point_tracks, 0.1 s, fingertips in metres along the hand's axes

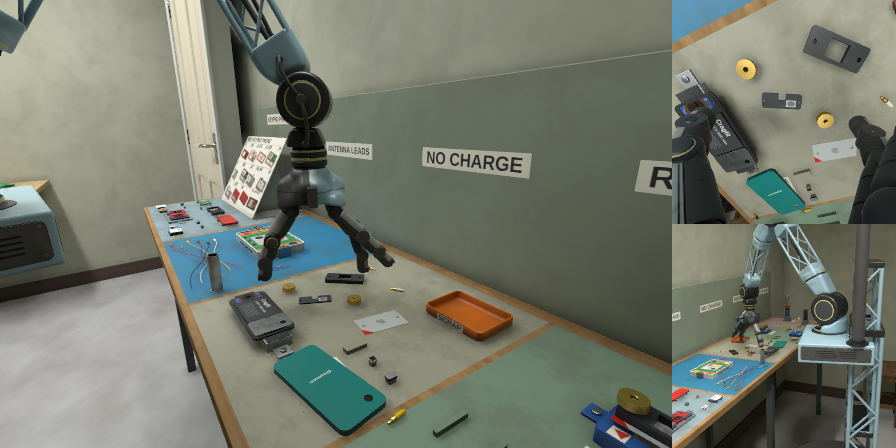R -37 74 634, 4 96 28, 99 -7 10, 152, tips 0 -89 176, 30 124 158, 0 86 178, -30 124 157. Camera 316, -4 -96 -28
0: (310.4, 198.7, 0.600)
1: (265.3, 268.2, 0.625)
2: (361.6, 260.7, 0.642)
3 thumb: (0.000, -0.089, 0.176)
4 index: (0.030, 0.124, 0.158)
5 middle: (0.000, 0.086, 0.178)
6 ring: (-0.030, 0.124, 0.157)

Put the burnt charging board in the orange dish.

0: (307.7, 198.2, 0.600)
1: (267.7, 267.9, 0.624)
2: (354.0, 260.3, 0.643)
3 thumb: (0.000, -0.078, 0.176)
4 index: (0.030, 0.125, 0.157)
5 middle: (0.000, 0.076, 0.178)
